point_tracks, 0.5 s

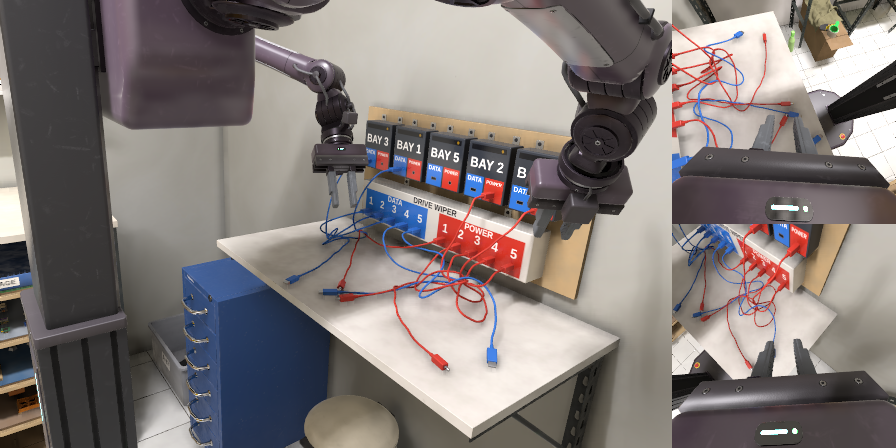R 309 7 702, 5 56 83, 99 9 -13, 27. L 17 -47 1010, 10 95 -30, -97 3 -24, 27. Base. Camera 453, 5 -95 -31
0: (582.3, 173.4, 0.603)
1: (534.9, 226.1, 0.705)
2: (569.2, 229.1, 0.699)
10: (337.3, 147.5, 1.047)
11: (332.2, 200.3, 1.005)
12: (354.3, 199.9, 1.016)
base: (0.000, 0.000, 0.000)

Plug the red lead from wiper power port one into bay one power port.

0: (582.3, 173.5, 0.603)
1: (534.8, 226.1, 0.705)
2: (569.1, 229.2, 0.699)
10: (352.8, 171.2, 1.048)
11: (334.1, 223.1, 1.014)
12: (356.7, 225.3, 1.007)
